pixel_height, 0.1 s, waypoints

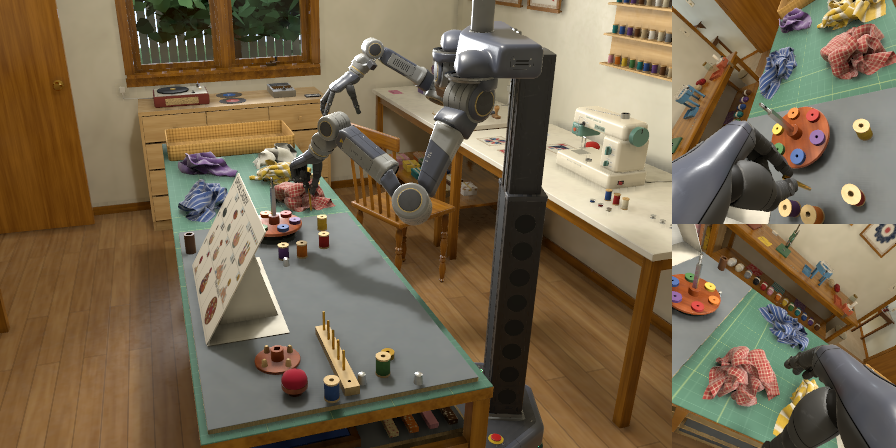R 12 523 2206, 0 100 0, -98 0 -19, 96, tips 15 -12 123, 21 106 124, 4 106 125, -13 107 122, -28 104 102. L -84 638 1747, 1 100 0, 75 -1 -67, 0, tips 16 -40 125, 16 -56 126, 6 -44 70, -10 -41 62, -21 -40 56. Base. Camera 841, -1 39 92, 100 2 0

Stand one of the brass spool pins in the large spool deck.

R341111317501500501500 L309188202500500500501t501495499i500504498m500500501r500500501l500500500 B500500500
